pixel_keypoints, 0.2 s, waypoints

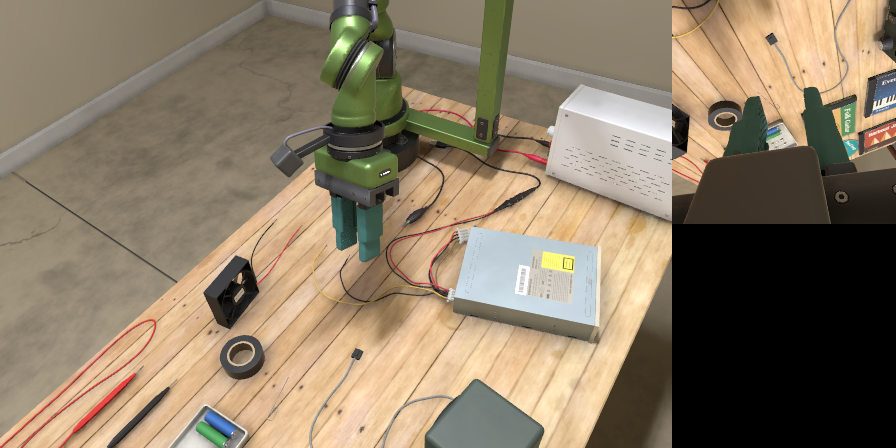R 27 24 673, 5 89 46, 66 31 -68, 31. Camera 1444, -11 -70 -71

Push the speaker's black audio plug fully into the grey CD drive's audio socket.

R516438557503559539533576546
